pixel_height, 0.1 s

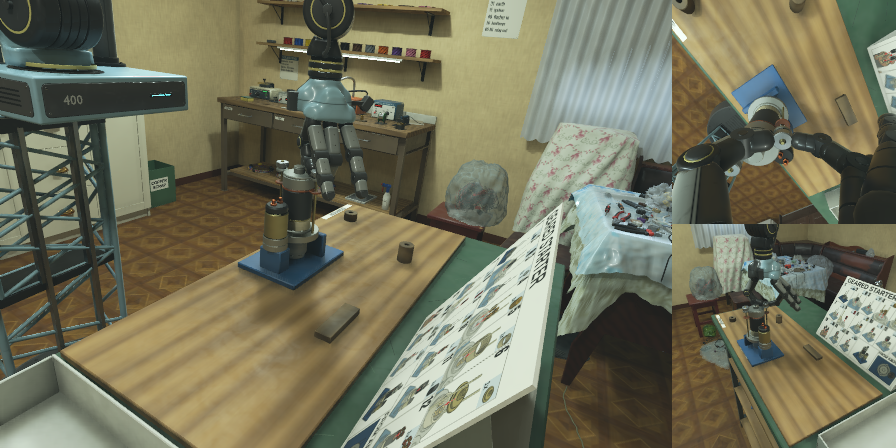R -14 216 748, 1 100 0, 42 -1 -91, 18, tips 0 -24 157, 30 120 160, 0 18 159, -30 120 161. Base. Camera 426, 4 38 92, 100 -10 0

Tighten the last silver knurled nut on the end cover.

R316176210500502500484t500513493i500492506m500481489r500491507 B500500500
